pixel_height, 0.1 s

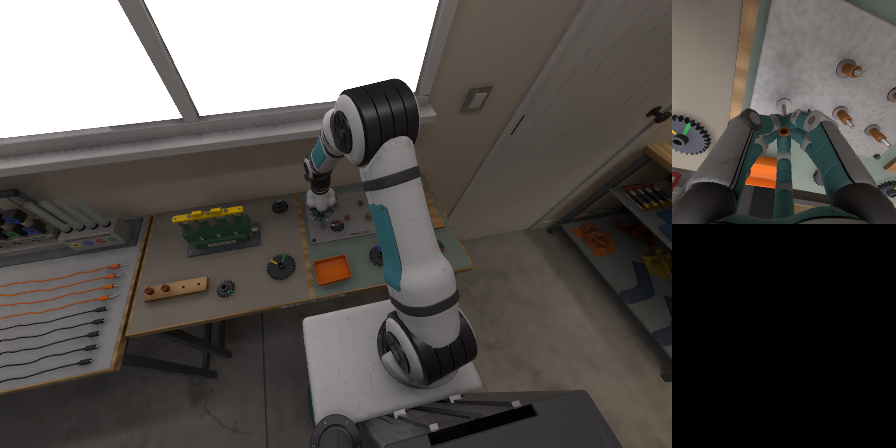R -50 780 562, 0 100 0, 91 0 -41, 11, tips 0 -12 146, 12 -4 146, 8 11 146, -8 11 146, -12 -4 146. Base. Head -12 56. Camera 854, 0 83 56, 100 0 0

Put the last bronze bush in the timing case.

R321215069500500500489t500510494i483506489m488485488r510486490l517507489 E499500
